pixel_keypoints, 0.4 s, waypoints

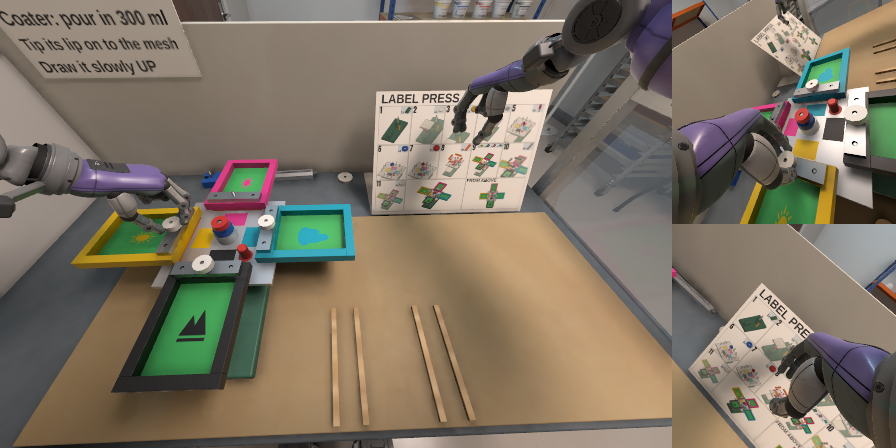R 281 -194 473, 0 65 76, -29 -73 62, 39, tips 15 20 124, 24 73 125, 6 74 125, -10 40 66. L -305 -4 411, 0 65 76, -71 53 -46, 22, tips 16 -29 124, 25 -66 125, 7 -66 125, -10 -41 57. Base. Head -3 50. Camera 464, 0 -65 -76

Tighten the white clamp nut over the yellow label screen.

R663261500642373496621351504t500499500i500500500m500500500r500500500 L287412502327494527341496477t498489497i498507498m500507498r500499498 B500500500
